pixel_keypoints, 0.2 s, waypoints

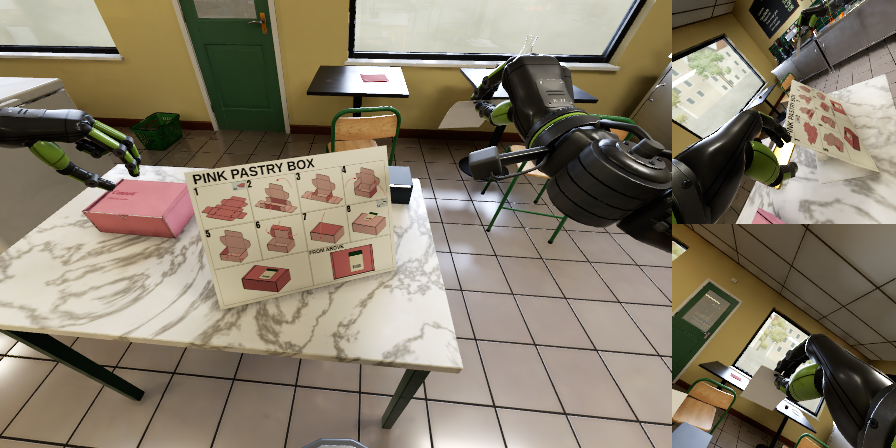R 226 -189 412, -4 -26 96, -1 -96 -26, 0, tips 15 40 124, 23 51 125, 6 51 125, -10 43 56, -22 42 51. L -357 -80 439, 32 56 77, -81 58 -8, 31, tips 15 -24 125, 23 -70 125, 6 -70 125, -10 -40 66, -22 -39 59. Base. Camera 548, 0 -73 -69

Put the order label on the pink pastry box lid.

R703285502642326501644305501t500508497i499495499m500495497r500500500l500500500 L195331505270438504295415503t500499500i500501500m500501500r500500500l500500500 B503525498
